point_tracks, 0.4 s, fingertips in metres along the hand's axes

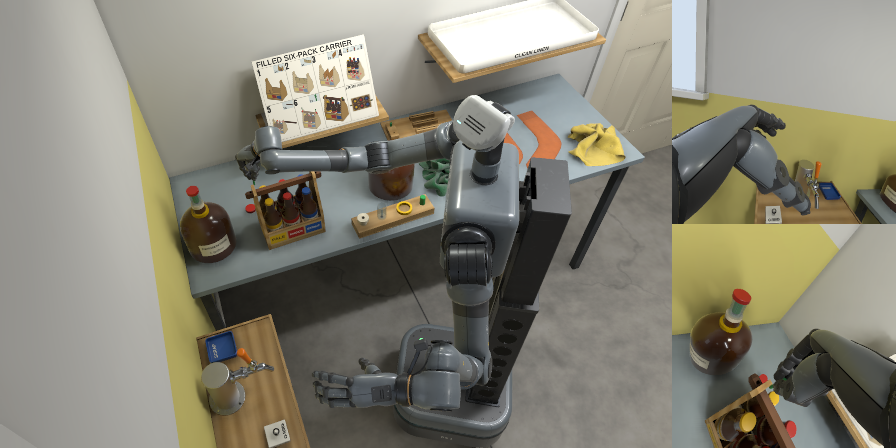R -274 -157 1771, 6 64 77, -77 -46 45, 0, tips 17 37 123, 24 50 124, 6 55 125, -13 42 57. L 11 317 1175, -56 -8 83, 82 -19 54, 96, tips 17 13 122, 29 -106 123, 6 -107 125, -18 -107 121. Base. Camera 1565, -6 -63 -77
0: (243.4, 146.9, 1.679)
1: (252.6, 175.7, 1.767)
2: (248.3, 173.1, 1.776)
3 thumb: (0.017, 0.037, 0.123)
4 index: (0.024, 0.050, 0.124)
5 middle: (0.006, 0.055, 0.125)
6 ring: (-0.013, 0.042, 0.057)
10: (374.7, 388.9, 1.076)
11: (361.8, 361.5, 1.206)
12: (317.6, 379.4, 1.144)
13 thumb: (0.017, 0.013, 0.122)
14 index: (0.029, -0.106, 0.123)
15 middle: (0.006, -0.107, 0.125)
16 ring: (-0.018, -0.107, 0.121)
base: (0.000, 0.000, 0.000)

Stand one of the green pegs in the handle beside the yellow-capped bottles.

0: (238.8, 153.3, 1.687)
1: (247.8, 181.8, 1.775)
2: (243.6, 179.2, 1.783)
3 thumb: (0.018, 0.048, 0.120)
4 index: (0.024, 0.046, 0.123)
5 middle: (0.006, 0.046, 0.120)
6 ring: (-0.013, 0.041, 0.057)
10: (374.8, 388.7, 1.076)
11: (362.0, 361.4, 1.206)
12: (317.8, 379.2, 1.144)
